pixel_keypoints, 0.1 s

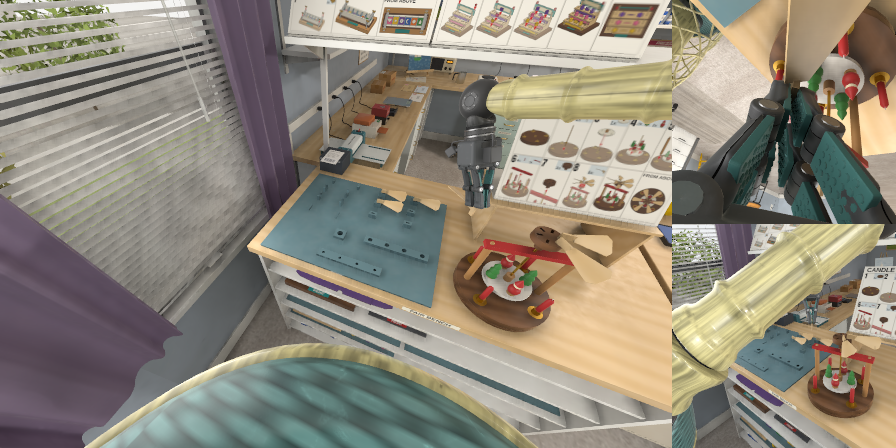R 359 -60 600, 14 95 28, 96 -20 20, 4. Camera 661, 0 -69 -72

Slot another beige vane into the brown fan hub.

R648388464647463469652461470
